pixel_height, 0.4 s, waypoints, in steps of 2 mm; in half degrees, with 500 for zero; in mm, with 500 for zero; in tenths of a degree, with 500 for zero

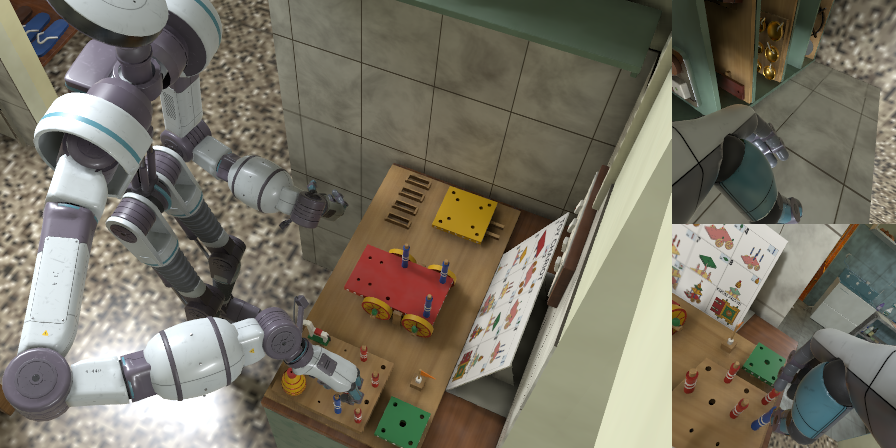R -44 1577 581, 0 100 0, 90 -1 -44, 24, tips 21 36 153, 34 80 155, 9 80 154. L -96 1874 1320, -16 34 93, -70 -70 14, 56, tips 22 -19 153, 30 -96 155, 6 -96 154. Base. Camera 2585, -3 84 54, 100 3 0

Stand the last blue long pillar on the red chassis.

R335390500500500501501t500500500i500500500m500500500 L322190356t500500500i500500500m500500500
